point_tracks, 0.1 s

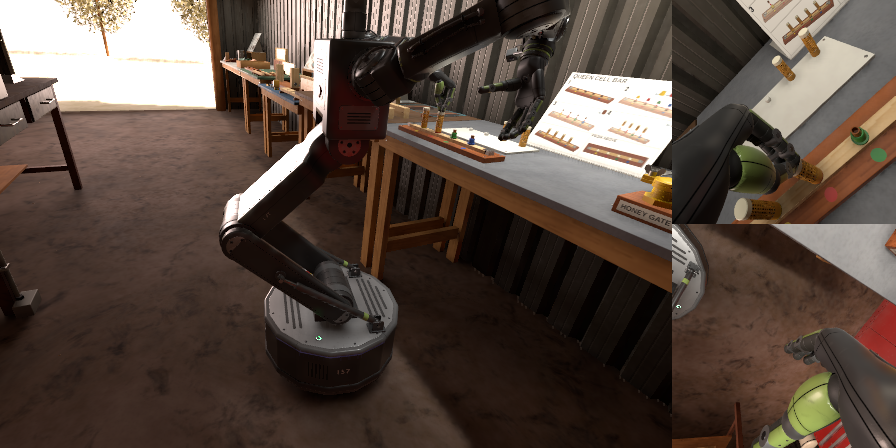R 360 -252 802, -84 53 -10, 51 84 20, 96, tips 15 -12 123, 21 106 124, 4 106 125, -13 107 122, -28 104 102. L 393 -432 1311, -1 89 46, -97 9 -21, 0, tips 14 -43 124, 24 -50 125, 6 -50 125, -10 -40 60, -21 -40 54. Base. Camera 1132, 5 -89 -45
0: (534.5, 86.0, 0.813)
1: (482.3, 88.9, 0.790)
2: (503.6, 134.8, 0.813)
3: (0.015, -0.012, 0.123)
4: (0.021, 0.106, 0.124)
5: (0.004, 0.106, 0.125)
6: (-0.013, 0.107, 0.122)
7: (-0.028, 0.104, 0.102)
10: (445.7, 72.1, 1.255)
11: (438.1, 107.1, 1.309)
12: (443.0, 107.0, 1.313)
13: (0.014, -0.043, 0.124)
14: (0.024, -0.050, 0.125)
15: (0.006, -0.050, 0.125)
16: (-0.010, -0.040, 0.060)
17: (-0.021, -0.040, 0.054)
base: (0.000, 0.000, 0.000)

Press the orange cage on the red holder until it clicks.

0: (534.8, 86.2, 0.814)
1: (482.7, 89.0, 0.791)
2: (503.9, 134.8, 0.814)
10: (445.2, 75.3, 1.261)
11: (437.1, 110.0, 1.315)
12: (442.0, 109.9, 1.319)
13: (0.016, -0.057, 0.118)
14: (0.022, -0.043, 0.122)
15: (0.005, -0.043, 0.121)
16: (-0.010, -0.041, 0.058)
17: (-0.021, -0.040, 0.053)
